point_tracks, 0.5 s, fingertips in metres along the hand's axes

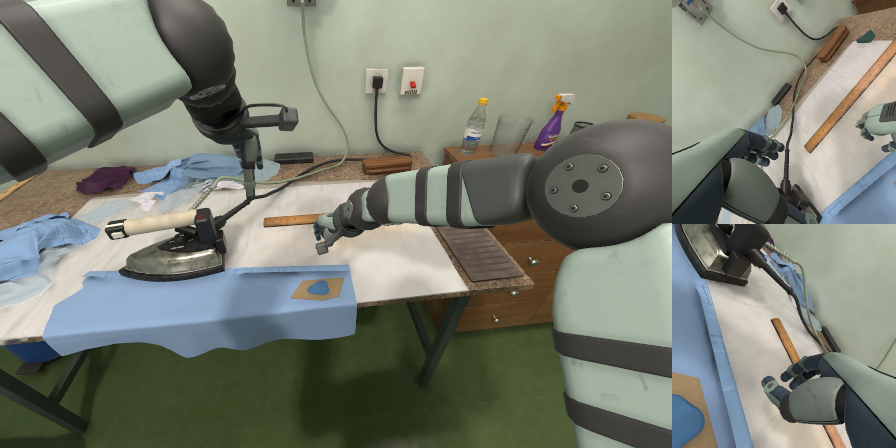R -17 52 628, -4 74 67, -51 -59 62, 16, tips 34 48 96, 17 78 104, 4 74 97, -10 66 92. L -135 -76 458, 0 78 62, 12 62 -78, 81, tips 13 10 103, 18 -89 104, 3 -89 105, -11 -90 102. Camera 1365, 0 -78 -63
0: (328.8, 204.3, 0.547)
1: (331.6, 251.3, 0.617)
2: (323.6, 241.0, 0.639)
3 thumb: (0.034, 0.048, 0.096)
4 index: (0.017, 0.078, 0.104)
5 middle: (0.004, 0.074, 0.097)
6 ring: (-0.010, 0.066, 0.092)
10: (237.0, 99.9, 0.383)
11: (249.4, 193.5, 0.419)
12: (255.9, 163.2, 0.497)
13 thumb: (0.013, 0.010, 0.103)
14 index: (0.018, -0.089, 0.104)
15 middle: (0.003, -0.089, 0.105)
16 ring: (-0.011, -0.090, 0.102)

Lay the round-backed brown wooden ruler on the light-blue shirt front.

0: (330.5, 203.4, 0.551)
1: (333.4, 251.1, 0.619)
2: (324.0, 238.5, 0.646)
3 thumb: (0.044, 0.047, 0.093)
4 index: (0.017, 0.086, 0.104)
5 middle: (0.003, 0.084, 0.101)
6 ring: (-0.011, 0.075, 0.097)
10: (237.0, 99.8, 0.383)
11: (249.4, 193.4, 0.419)
12: (255.9, 163.2, 0.497)
